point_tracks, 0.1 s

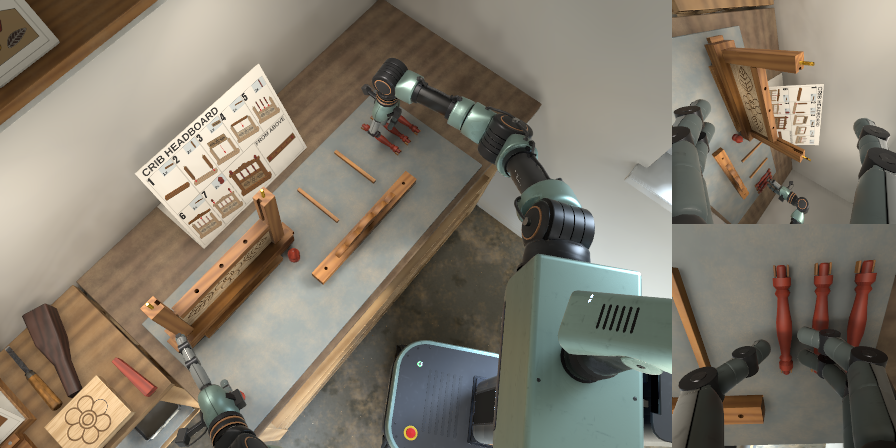R 133 -272 1541, 0 37 93, 65 -70 28, 25, tips 0 -21 145, 12 20 147, -12 20 146. L -244 260 987, -45 -43 78, -32 -74 -59, 126, tips 0 75 145, 12 -74 147, -12 -74 147. Base. Camera 1415, 0 -36 -93
0: (385.3, 103.4, 1.429)
1: (376.7, 132.7, 1.535)
2: (386.5, 122.4, 1.547)
3: (0.000, -0.021, 0.145)
4: (0.012, 0.020, 0.147)
5: (-0.012, 0.020, 0.146)
10: (219.9, 411.8, 0.893)
11: (181.4, 341.2, 0.944)
12: (219.0, 388.2, 1.030)
13: (0.000, 0.075, 0.145)
14: (0.012, -0.074, 0.147)
15: (-0.012, -0.074, 0.147)
base: (0.000, 0.000, 0.000)

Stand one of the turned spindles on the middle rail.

0: (385.1, 104.8, 1.434)
1: (376.5, 134.0, 1.540)
2: (386.4, 123.6, 1.552)
4: (0.012, 0.021, 0.147)
10: (220.1, 412.0, 0.893)
11: (181.6, 341.3, 0.943)
12: (219.1, 388.3, 1.030)
13: (0.000, 0.075, 0.146)
